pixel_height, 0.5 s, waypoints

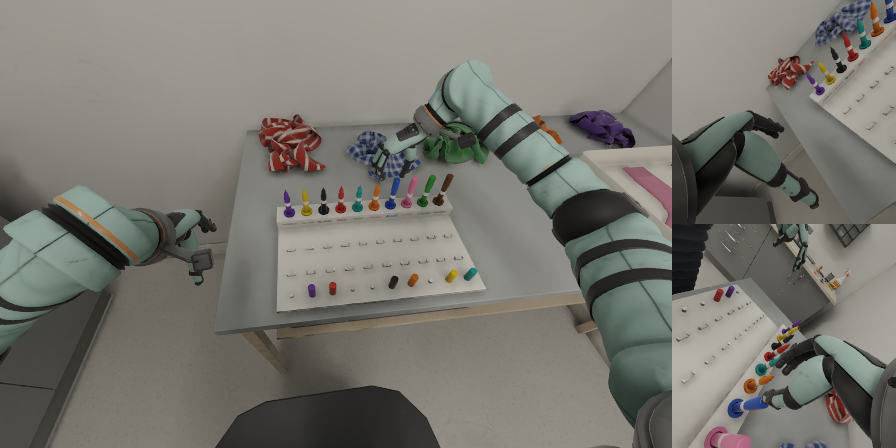R 133 380 441, 1 100 1, -100 1 -8, 33, tips 13 15 105, 20 60 105, 5 61 105. L -210 362 222, 0 100 -1, 13 -1 -99, 81, tips 13 10 103, 18 -89 104, 3 -90 105. Base. Camera 539, 2 79 61, 100 -2 0

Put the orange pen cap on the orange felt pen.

R416261083500500501498t500502499i500500501m500500500 L203251177500500500500 B500500500
